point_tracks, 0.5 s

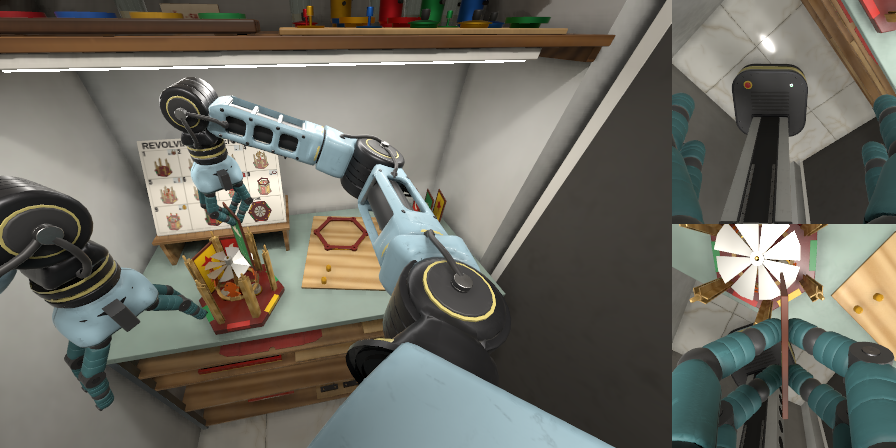R -226 -21 522, -2 74 68, 75 -43 49, 0, tips 19 -6 130, 19 7 130, -19 7 131, -19 -6 131. L -263 169 342, 0 78 63, 50 -55 67, 112, tips 19 66 131, 19 -66 131, -19 -66 131, -19 66 131. Base. Head -60 39. Camera 1462, 0 -77 -63
0: (212.4, 163.2, 0.441)
1: (226.0, 215.4, 0.517)
2: (235.0, 211.5, 0.527)
3: (0.019, -0.006, 0.130)
4: (0.019, 0.007, 0.130)
5: (-0.019, 0.007, 0.131)
6: (-0.019, -0.006, 0.131)
10: (96.1, 291.6, 0.266)
11: (191.0, 306.1, 0.386)
12: (94.4, 389.1, 0.298)
13: (0.019, 0.066, 0.131)
14: (0.019, -0.066, 0.131)
15: (-0.019, -0.066, 0.131)
16: (-0.019, 0.066, 0.131)
base: (0.000, 0.000, 0.000)
head: (-1.044, 0.684)

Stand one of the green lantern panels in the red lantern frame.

0: (152.1, 167.1, 0.429)
1: (174.6, 219.9, 0.505)
2: (184.5, 215.5, 0.516)
3: (0.019, 0.015, 0.117)
4: (0.019, -0.029, 0.102)
5: (-0.019, -0.031, 0.100)
6: (-0.019, 0.031, 0.103)
10: (96.1, 292.0, 0.266)
11: (191.0, 306.3, 0.386)
12: (94.4, 389.4, 0.298)
head: (-1.041, 0.685)
